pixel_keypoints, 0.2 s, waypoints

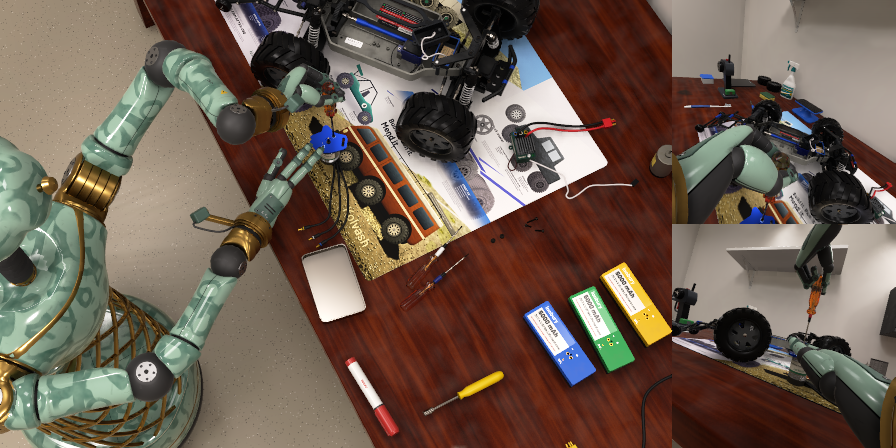R -98 -80 1821, 3 -43 90, 75 -59 -30, 25, tips 46 87 63, 22 120 81, 4 129 85. L 4 -197 1662, 85 18 50, 11 86 -50, 0, tips 13 -35 103, 15 -42 104, 6 -39 51. Camera 2443, -2 -36 -93

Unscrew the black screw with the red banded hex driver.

R435471501432438500450416501t500500500i500500500m499496503 L435291498504313503501299502t503472484i505522487m500501501
